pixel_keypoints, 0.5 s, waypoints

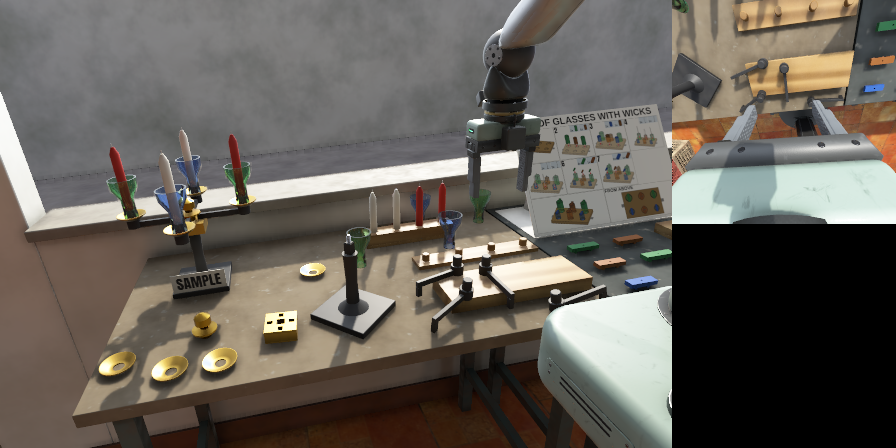R 291 -66 765, 8 91 40, 98 -14 11, 80. Base. Camera 488, -7 -91 -40

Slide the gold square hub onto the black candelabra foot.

R576427462548532463604521462
